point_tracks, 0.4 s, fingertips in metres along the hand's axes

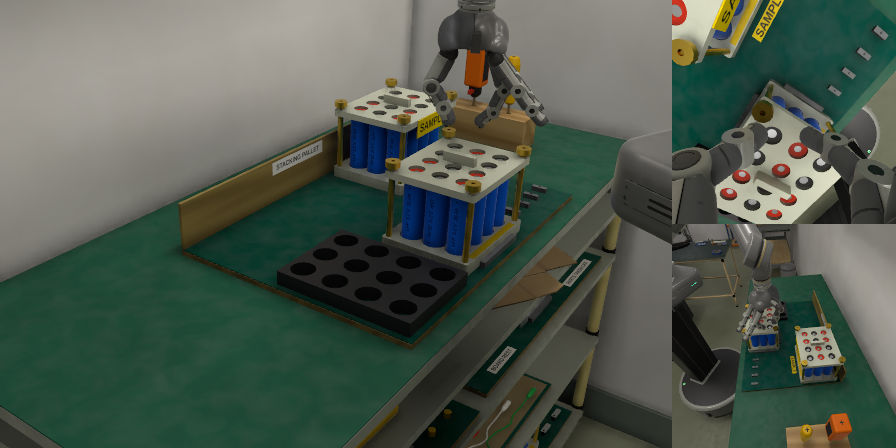R 219 -185 1310, -2 89 46, 100 6 -7, 31, tips 0 -28 175, 30 122 160, 0 26 178, -30 120 161. Base. Camera 623, 2 -89 -45
0: (471.5, 42.5, 1.255)
1: (449.4, 112.5, 1.311)
2: (479.8, 113.9, 1.308)
3 thumb: (0.000, -0.028, 0.175)
4 index: (0.030, 0.122, 0.160)
5 middle: (0.000, 0.026, 0.178)
6 ring: (-0.030, 0.120, 0.161)
base: (0.000, 0.000, 0.000)

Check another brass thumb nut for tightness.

0: (522.6, 56.7, 1.214)
1: (500.3, 131.3, 1.258)
2: (525.8, 127.1, 1.278)
4 index: (0.030, 0.126, 0.156)
6 ring: (-0.030, 0.123, 0.159)
